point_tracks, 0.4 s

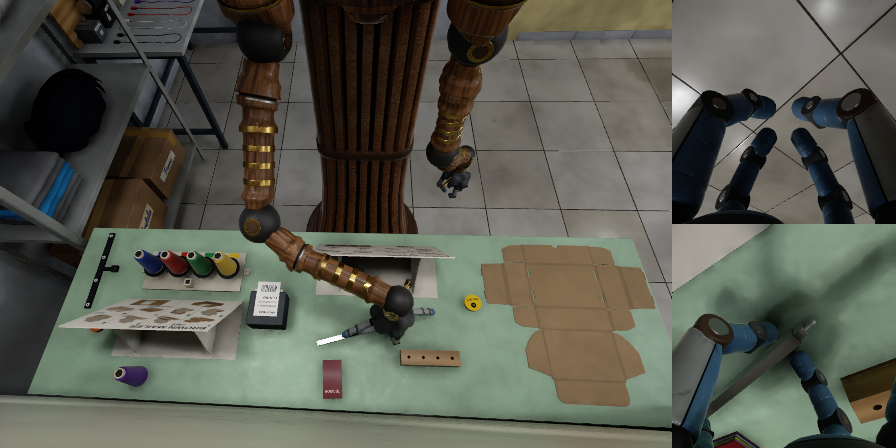R 172 329 1171, 4 46 89, 24 86 -45, 27, tips 0 -23 179, 146 0 158, 0 23 178, -146 0 158. L 580 -173 1809, 5 46 89, -100 -3 7, 30, tips 0 24 178, 25 0 179, 0 -25 179, -25 0 179. Base. Camera 1975, -5 -46 -89
0: (390.8, 314.9, 1.064)
1: (385.2, 316.3, 1.182)
2: (389.5, 330.3, 1.160)
3: (0.000, -0.023, 0.179)
4: (0.146, 0.000, 0.158)
5: (0.000, 0.023, 0.178)
6: (-0.146, 0.000, 0.158)
10: (455.1, 175.2, 1.703)
11: (444.2, 188.8, 1.811)
12: (454.1, 189.0, 1.808)
13: (0.000, 0.024, 0.178)
14: (0.025, 0.000, 0.179)
15: (0.000, -0.025, 0.179)
16: (-0.025, 0.000, 0.179)
base: (0.000, 0.000, 0.000)

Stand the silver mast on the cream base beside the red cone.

0: (390.5, 315.0, 1.066)
1: (385.3, 317.4, 1.182)
2: (389.0, 329.7, 1.163)
3: (0.000, -0.019, 0.179)
4: (0.147, 0.000, 0.157)
5: (0.000, 0.019, 0.178)
6: (-0.145, 0.000, 0.158)
10: (455.1, 175.2, 1.703)
11: (444.1, 188.8, 1.811)
12: (454.2, 189.0, 1.808)
13: (0.000, 0.025, 0.178)
